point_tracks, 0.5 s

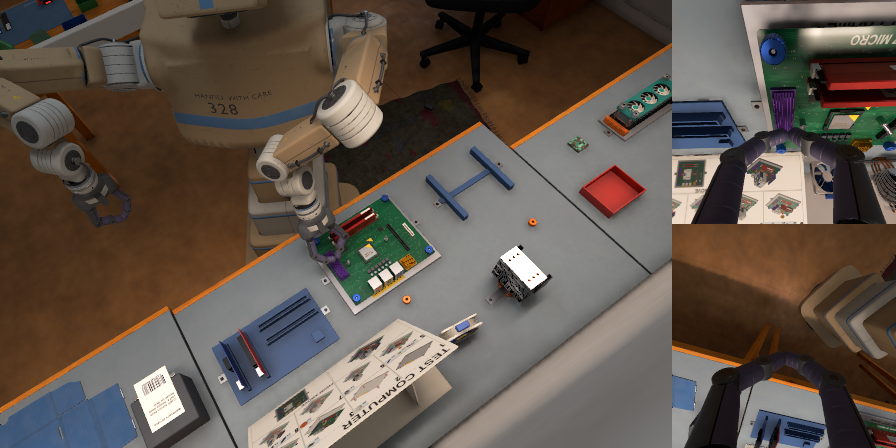R -508 -16 1052, 9 47 88, 66 -69 30, 0, tips 0 -5 140, 0 4 144. L -6 85 1093, 35 75 55, 82 -53 20, 0, tips 0 13 140, 0 -2 141. Base. Camera 1866, -8 -47 -88
0: (91.5, 189.2, 0.946)
1: (116.9, 219.2, 1.049)
2: (123.7, 213.4, 1.055)
3: (0.000, -0.005, 0.140)
4: (0.000, 0.004, 0.144)
10: (314.0, 220.4, 1.027)
11: (335.9, 255.2, 1.095)
12: (329.2, 259.6, 1.091)
13: (0.000, 0.013, 0.140)
14: (0.000, -0.002, 0.141)
base: (0.000, 0.000, 0.000)

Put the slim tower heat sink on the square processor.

0: (91.7, 189.2, 0.946)
1: (117.1, 219.2, 1.048)
2: (123.8, 213.4, 1.055)
3: (0.000, 0.009, 0.130)
4: (0.000, -0.021, 0.125)
10: (343.9, 216.6, 0.983)
11: (376.5, 243.9, 1.062)
12: (344.4, 265.7, 1.043)
13: (0.000, 0.045, 0.145)
14: (0.000, -0.045, 0.147)
